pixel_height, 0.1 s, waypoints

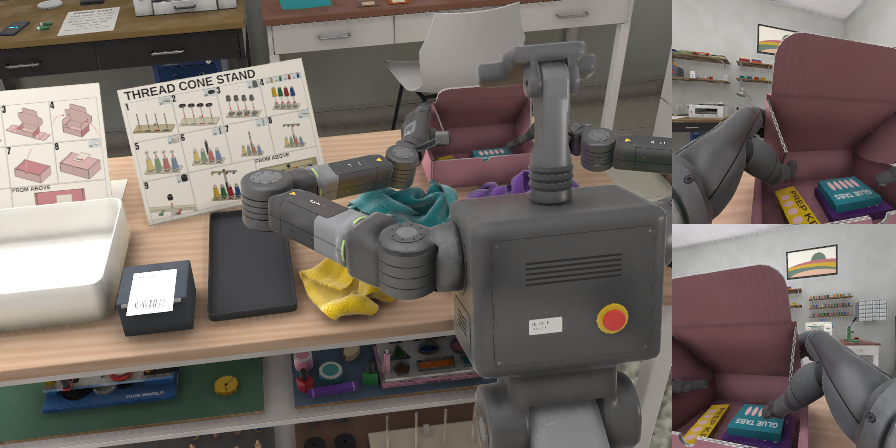R 357 750 1501, -74 46 50, 12 -64 76, 93, tips 15 -10 123, 21 98 125, 4 98 125, -13 99 122, -28 99 105. L 204 753 1495, 66 45 60, 23 64 -73, 44, tips 14 -20 123, 21 -77 125, 4 -80 124, -12 -81 122, -27 -79 109. Base. Camera 856, -3 56 83, 100 5 0

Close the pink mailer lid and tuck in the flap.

R512121108499500500503t501497499i500504500m500505500r500504499l500503498 L443127102500500500484t500483497i500506499m500502500r500503500l500499500 B500500500
